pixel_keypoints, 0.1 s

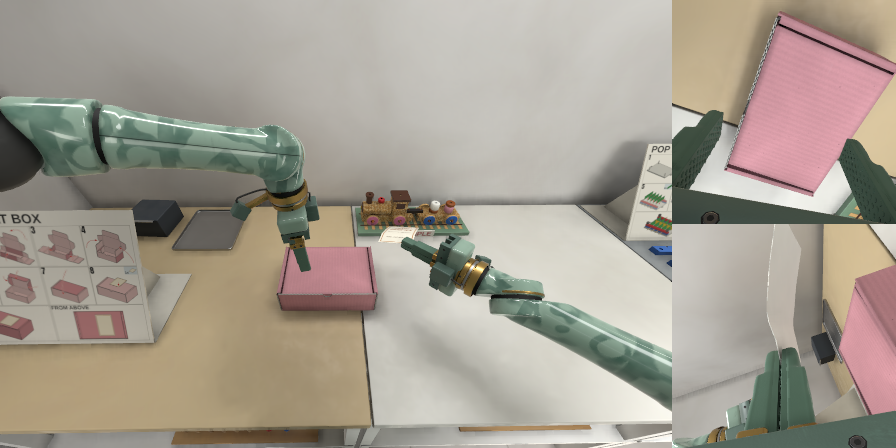R 159 44 536, -69 -40 61, 1 83 55, 0. L -68 48 508, 10 74 67, -16 -65 74, 90. Base. Head 3 41. Camera 1347, 0 -75 -66

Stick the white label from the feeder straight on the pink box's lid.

R606579510551535493551546493 L455452598467494576463545587 B500500500
